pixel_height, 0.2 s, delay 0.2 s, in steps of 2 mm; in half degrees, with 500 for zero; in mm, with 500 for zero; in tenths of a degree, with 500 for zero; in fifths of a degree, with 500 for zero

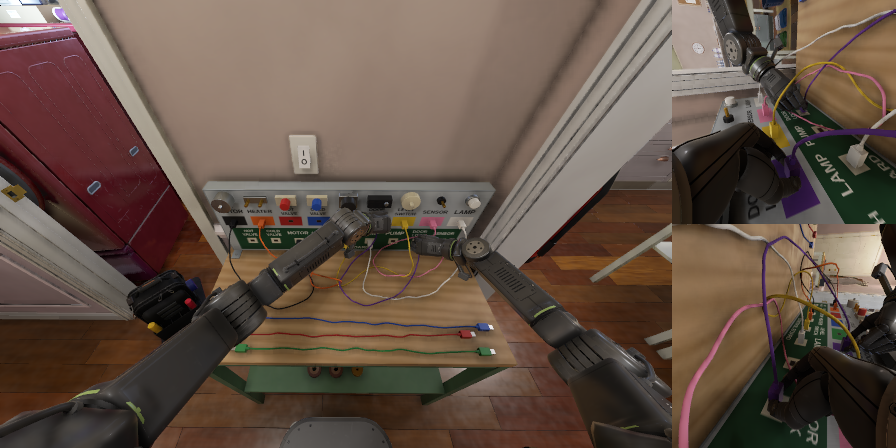R 283 598 495, 1 62 78, -100 0 1, 6, tips 15 27 104, 13 54 105, 6 36 58, -9 34 51, -18 33 45. L 125 501 498, 1 63 78, -100 0 1, 7, tips 15 -26 104, 13 -54 105, 5 -38 53, -8 -36 47, -19 -35 43. Base. Head 0 45. Camera 1462, 0 71 71, 100 0 0

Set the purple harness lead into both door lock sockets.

R419249430497499500507t498495501i499503500m500500503r500500504l500499506 L376229479499500500502t500501500i500499500m500500500r500501500l501501499 B500500500 E501501
